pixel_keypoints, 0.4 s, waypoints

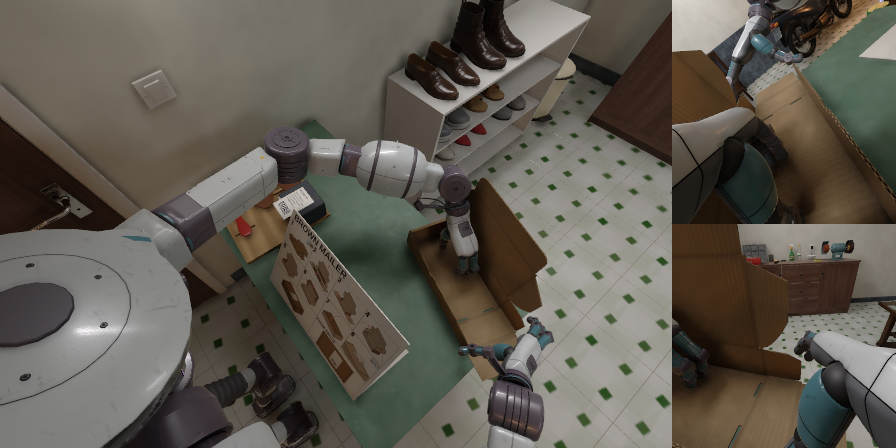R 413 289 827, -11 -1 99, 94 -32 10, 119, tips 21 -42 131, 30 157 132, 6 159 133. L 355 101 970, 8 51 86, -41 -77 49, 69, tips 22 -13 153, 30 -102 155, 6 -103 155. Base. Camera 1735, -7 -50 -86

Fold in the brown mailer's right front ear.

R688689508632673507679647507t501508506i500494503m500496502 L622525517605536513620567519t500496501i499498501m499501501 B500500500
